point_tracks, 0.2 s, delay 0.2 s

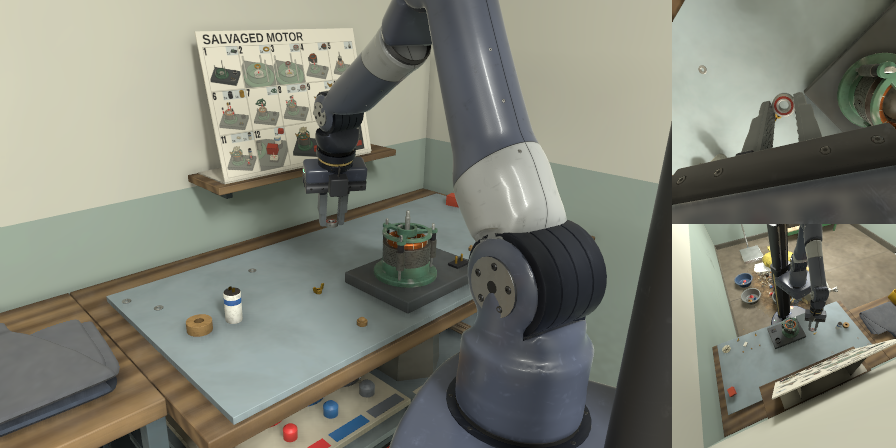R -8 -12 1069, -6 81 59, 98 -7 19, 24. Base. Camera 514, 0 -94 -35
0: (334.3, 162.6, 0.999)
1: (319.4, 217.7, 1.065)
2: (342.0, 216.2, 1.073)
base: (0.000, 0.000, 0.000)

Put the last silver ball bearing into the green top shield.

0: (386.3, 139.8, 0.977)
1: (374.4, 197.3, 1.046)
2: (384.6, 196.7, 1.049)
